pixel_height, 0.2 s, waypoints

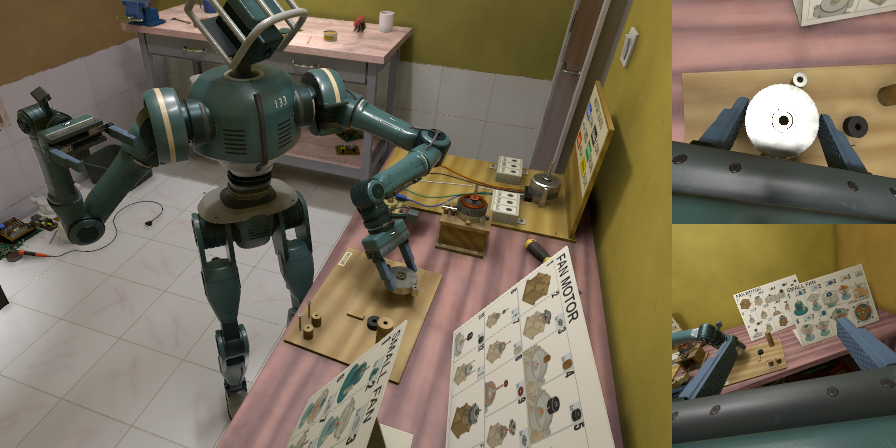R -427 424 826, 85 7 -53, -53 2 -85, 110. L 171 733 841, 41 83 -37, -65 -2 -76, 76. Base. Camera 804, 2 57 82, 100 -3 0

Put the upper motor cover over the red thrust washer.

R104151380 L410258104500504500496
